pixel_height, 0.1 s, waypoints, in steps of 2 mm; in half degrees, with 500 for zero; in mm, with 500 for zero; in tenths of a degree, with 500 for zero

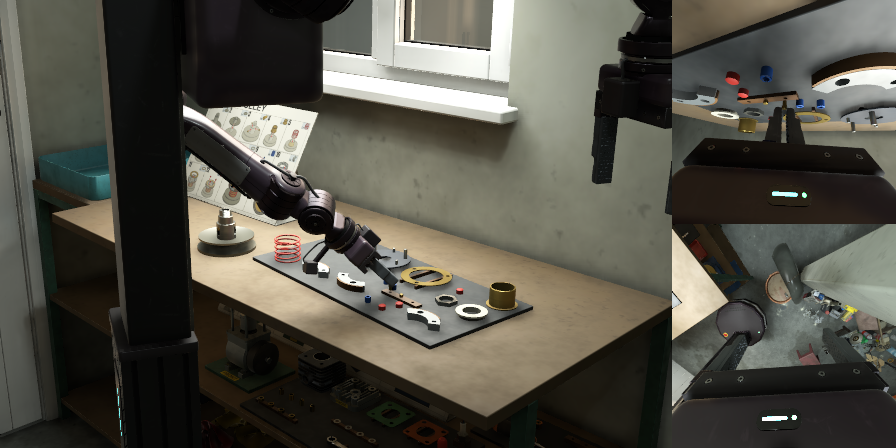R 316 239 856, 0 100 0, 33 0 -94, 110. L 107 622 1553, 68 71 19, -26 0 97, 6. Base. Camera 1466, 0 31 95, 100 0 0

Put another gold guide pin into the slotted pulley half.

R637185613500500500500 L389273427500500500494 B500500500
